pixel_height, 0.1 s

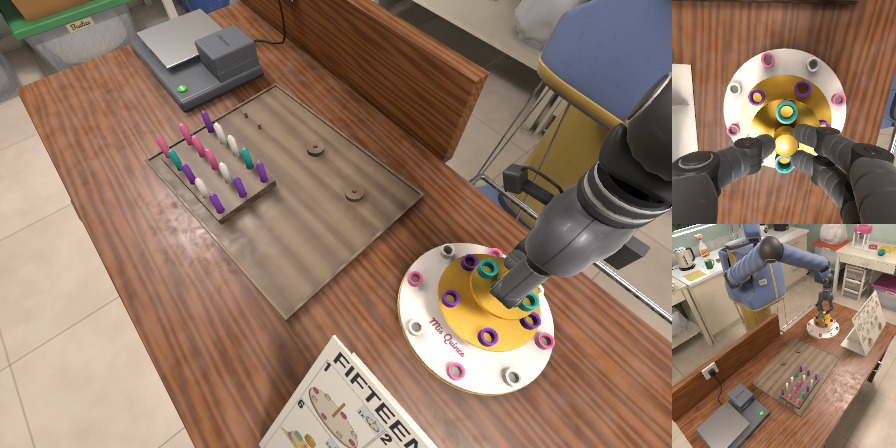R 235 416 161, 0 100 0, 75 0 66, 17, tips 0 -21 177, 15 19 177, -15 19 178. Camera 594, 0 86 50, 100 0 0

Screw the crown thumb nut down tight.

R515275176501550500485t500506498i500499500m500497499
